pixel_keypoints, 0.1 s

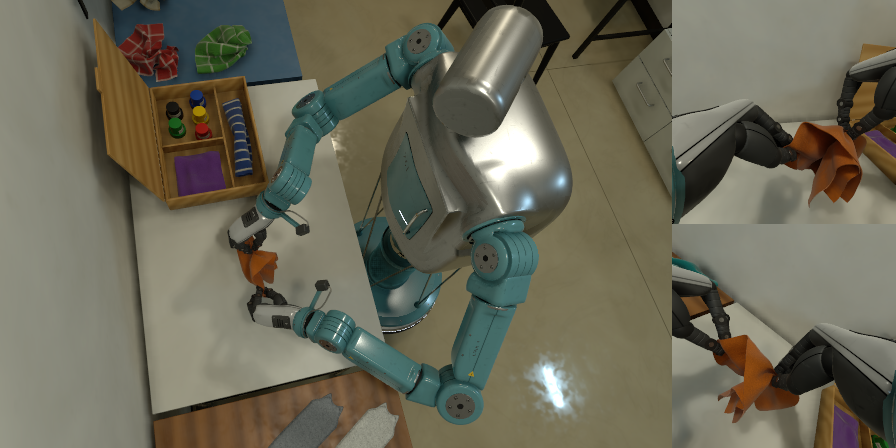R -199 58 1111, -7 52 85, -94 25 -23, 0, tips 12 36 125, 18 50 125, 5 52 125. L -173 157 1103, -38 -39 84, 92 -25 30, 0, tips 14 -38 125, 24 -47 125, 5 -49 126. Base. Camera 1275, 12 -36 -92

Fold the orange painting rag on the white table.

R408491508418535503410539503t506522492i502488495m500494497 L438635476428596482419600481t503476491i495514494m500508496 B500500500
